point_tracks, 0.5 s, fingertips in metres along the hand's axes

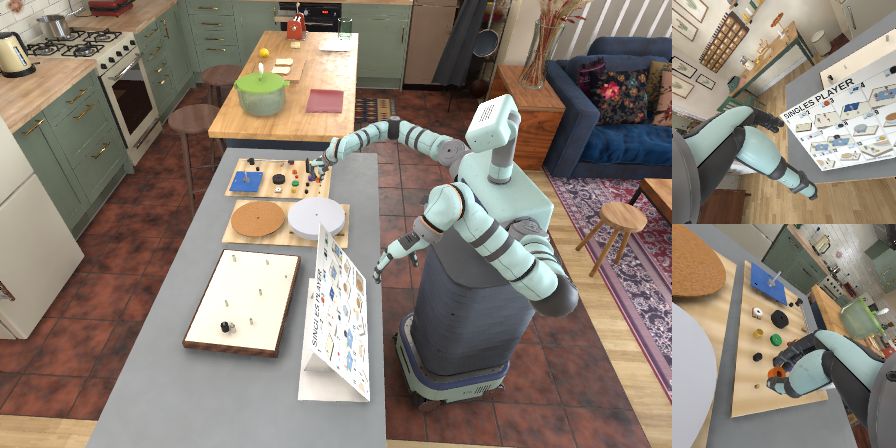R -74 -185 1672, -1 74 68, -77 -44 47, 15, tips 13 25 105, 20 52 106, 5 55 105. L 136 104 921, -1 73 68, 92 -26 29, 81, tips 13 10 103, 18 -89 104, 3 -90 105. Base. Camera 1089, 1 -74 -68
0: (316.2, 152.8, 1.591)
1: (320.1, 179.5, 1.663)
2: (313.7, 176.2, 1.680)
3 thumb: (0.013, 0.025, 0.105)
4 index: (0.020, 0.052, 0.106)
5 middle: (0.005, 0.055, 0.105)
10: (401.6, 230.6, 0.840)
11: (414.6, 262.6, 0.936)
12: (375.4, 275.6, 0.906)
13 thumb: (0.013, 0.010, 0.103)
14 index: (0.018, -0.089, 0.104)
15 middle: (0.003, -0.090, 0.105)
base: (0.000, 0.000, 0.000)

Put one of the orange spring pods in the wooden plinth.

0: (316.3, 152.6, 1.590)
1: (318.8, 178.6, 1.667)
2: (315.1, 176.7, 1.676)
3 thumb: (0.014, 0.032, 0.103)
4 index: (0.020, 0.050, 0.105)
5 middle: (0.005, 0.052, 0.104)
10: (402.3, 230.3, 0.840)
11: (415.1, 262.3, 0.936)
12: (376.0, 275.3, 0.906)
base: (0.007, -0.004, 0.050)
